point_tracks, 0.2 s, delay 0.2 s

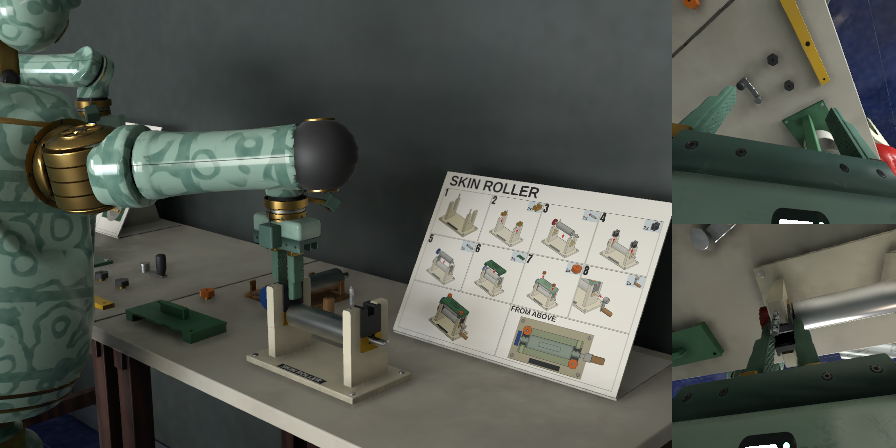R -77 105 1437, 1 97 23, 70 16 -69, 23. L -474 -97 1793, 2 97 22, -100 2 1, 110. Base. Camera 547, -1 -97 -23
0: (285.2, 215.4, 1.409)
1: (278.4, 285.5, 1.452)
2: (296.2, 291.1, 1.422)
10: (93.5, 114.6, 1.766)
11: (66.0, 175.2, 1.794)
12: (130.7, 173.9, 1.792)
base: (0.000, 0.000, 0.000)

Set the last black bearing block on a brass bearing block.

0: (285.3, 216.3, 1.410)
1: (275.4, 285.4, 1.458)
2: (299.8, 292.9, 1.417)
10: (93.6, 114.7, 1.767)
11: (66.1, 175.3, 1.794)
12: (130.8, 174.0, 1.792)
